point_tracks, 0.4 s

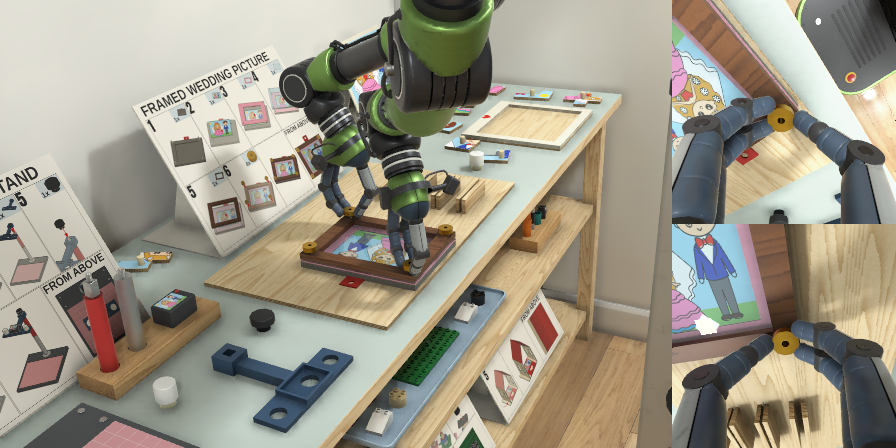R 26 -29 1498, 7 89 45, -83 -20 53, 16, tips 0 -17 145, 12 15 146, -12 16 146. L 117 59 1303, 9 89 45, 28 41 -87, 16, tips 0 16 144, 12 -16 146, -12 -17 146. Base. Camera 684, -8 -90 -44
0: (344.8, 143.8, 1.444)
1: (357.7, 208.5, 1.488)
2: (341.0, 204.8, 1.507)
3: (0.000, -0.017, 0.145)
4: (0.012, 0.015, 0.146)
5: (-0.012, 0.016, 0.146)
10: (406.3, 190.8, 1.249)
11: (414.3, 266.0, 1.287)
12: (406.0, 255.6, 1.318)
13: (0.000, 0.016, 0.144)
14: (0.012, -0.016, 0.146)
15: (-0.012, -0.017, 0.146)
base: (0.000, 0.000, 0.000)

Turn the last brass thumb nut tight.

0: (343.9, 143.8, 1.445)
1: (347.8, 209.4, 1.488)
2: (348.8, 204.4, 1.507)
3: (0.000, -0.011, 0.143)
4: (0.012, 0.010, 0.145)
5: (-0.012, 0.012, 0.145)
10: (405.9, 190.0, 1.250)
11: (404.6, 262.9, 1.297)
12: (413.4, 257.6, 1.310)
13: (0.000, 0.007, 0.141)
14: (0.012, -0.011, 0.144)
15: (-0.012, -0.011, 0.144)
